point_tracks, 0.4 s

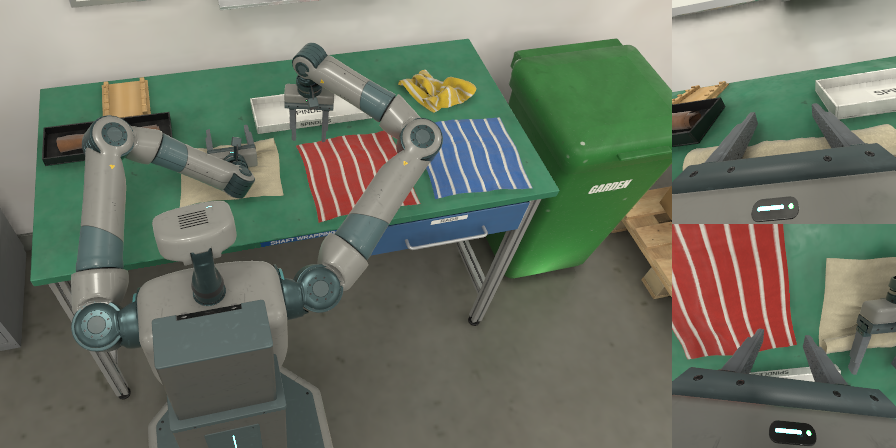R -76 -249 1747, -5 60 80, -100 -4 -2, 72. L -319 -269 1829, -24 -61 75, 97 -16 18, 99. Base. Camera 2195, 5 -60 -80
0: (308.4, 102.3, 1.651)
1: (324.2, 135.4, 1.748)
2: (291.6, 133.8, 1.746)
10: (231.2, 153.1, 1.739)
11: (246.8, 129.0, 1.840)
12: (206.3, 134.2, 1.819)
base: (0.000, 0.000, 0.000)

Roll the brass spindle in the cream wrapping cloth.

10: (231.4, 154.0, 1.740)
11: (246.9, 129.8, 1.842)
12: (206.4, 135.1, 1.820)
